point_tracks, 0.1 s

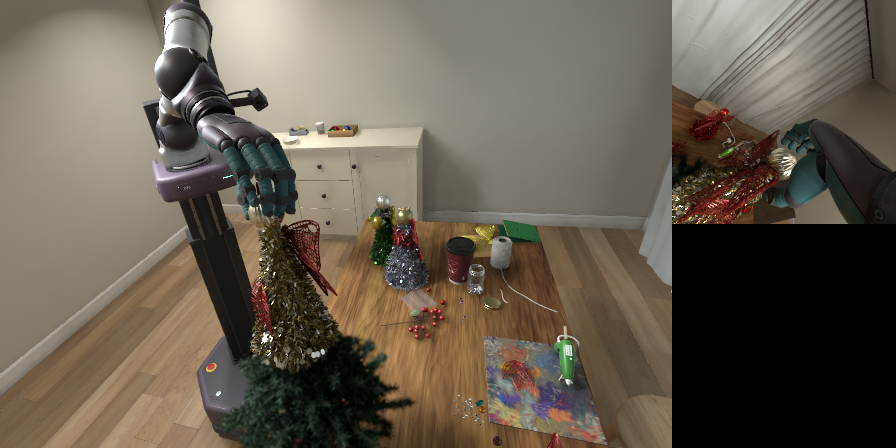R -92 -22 471, 19 98 11, 70 -6 -71, 67, tips 15 6 125, 21 88 126, 4 88 125, -12 88 122, -28 89 109. Camera 800, -12 -86 -49
0: (246.0, 114.4, 0.458)
1: (248.0, 209.1, 0.501)
2: (285.4, 203.1, 0.440)
3: (0.015, 0.006, 0.125)
4: (0.021, 0.088, 0.126)
5: (0.004, 0.088, 0.125)
6: (-0.012, 0.088, 0.122)
7: (-0.028, 0.089, 0.109)

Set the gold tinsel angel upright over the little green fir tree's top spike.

0: (242.3, 96.8, 0.455)
1: (244.7, 193.5, 0.498)
2: (281.8, 185.3, 0.437)
3: (0.015, 0.005, 0.125)
4: (0.021, 0.087, 0.126)
5: (0.004, 0.088, 0.126)
6: (-0.012, 0.087, 0.122)
